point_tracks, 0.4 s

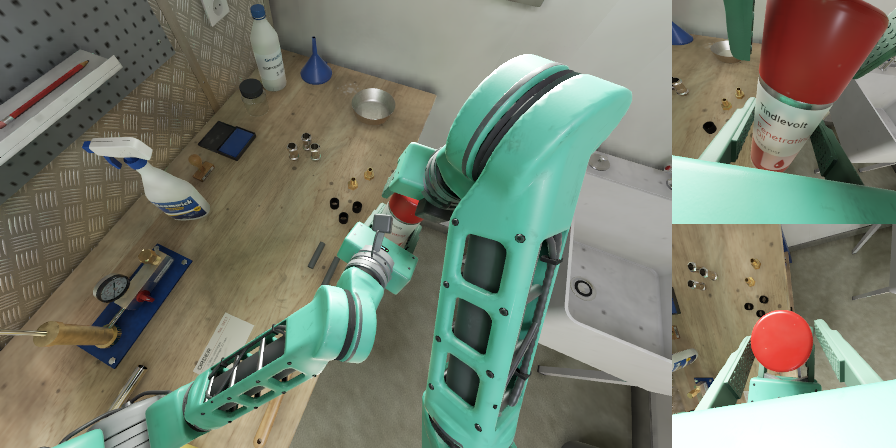R 125 -39 418, -2 9 100, 94 33 -1, 77. L 118 -9 487, 47 -54 70, 84 53 -15, 65. Base. Camera 1525, 0 -42 -91
0: (444.9, 180.2, 0.299)
1: (383.6, 188.9, 0.419)
2: (440.7, 208.8, 0.418)
10: (374.2, 259.0, 0.403)
11: (417.4, 230.4, 0.481)
12: (378.0, 206.7, 0.494)
base: (0.000, 0.000, 0.000)

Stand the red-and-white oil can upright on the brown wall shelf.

0: (450.0, 157.8, 0.240)
1: (381.5, 171.6, 0.363)
2: (455.9, 188.0, 0.355)
10: (380.4, 253.4, 0.358)
11: (426.0, 211.1, 0.424)
12: (387.2, 192.7, 0.437)
